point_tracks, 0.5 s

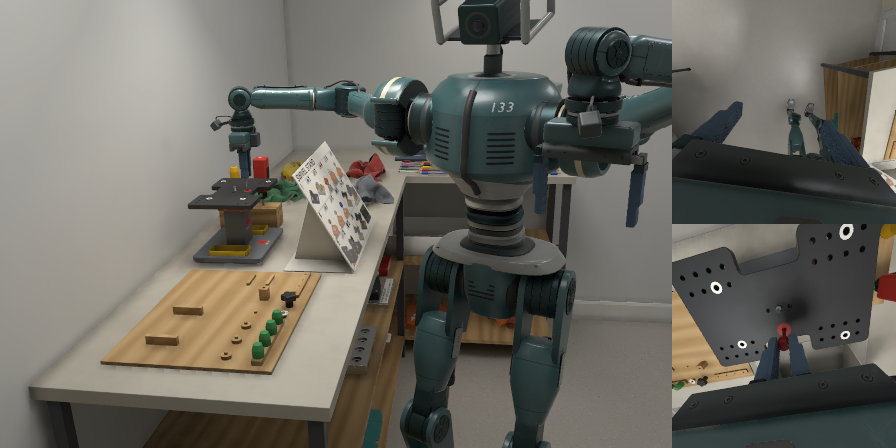R -253 -144 1843, 4 95 32, 17 -32 93, 15. L 337 -18 887, 4 95 32, -81 -15 56, 110. Base. Camera 673, -4 -95 -32
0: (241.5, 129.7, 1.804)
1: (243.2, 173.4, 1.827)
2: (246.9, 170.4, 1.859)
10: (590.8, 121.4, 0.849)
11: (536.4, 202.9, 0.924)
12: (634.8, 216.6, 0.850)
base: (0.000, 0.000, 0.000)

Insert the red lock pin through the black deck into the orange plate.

0: (241.9, 137.9, 1.812)
1: (244.3, 180.7, 1.841)
2: (246.5, 178.9, 1.860)
10: (590.9, 121.5, 0.848)
11: (536.4, 203.1, 0.923)
12: (634.9, 216.7, 0.850)
